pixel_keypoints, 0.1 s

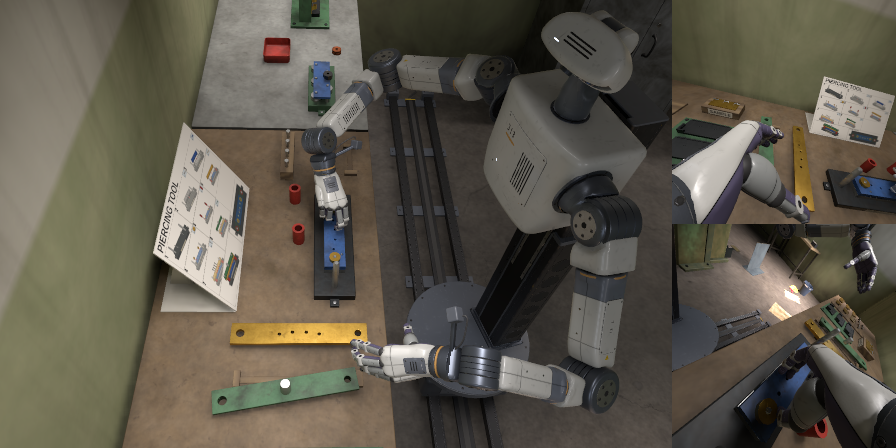R -2 -22 1466, -5 62 79, 36 74 -56, 45, tips 4 19 123, 24 79 126, 7 80 125, -10 40 66, -22 39 60. L 94 232 1081, -31 -18 93, 93 -26 26, 96, tips 15 12 123, 21 -106 124, 4 -106 125, -13 -107 122, -28 -104 102. Base. Camera 1219, 4 -61 -79

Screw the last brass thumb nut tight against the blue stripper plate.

R503440506495467509506500503t513481501i500501500r500500500l500500499 L570702500570651500519678500
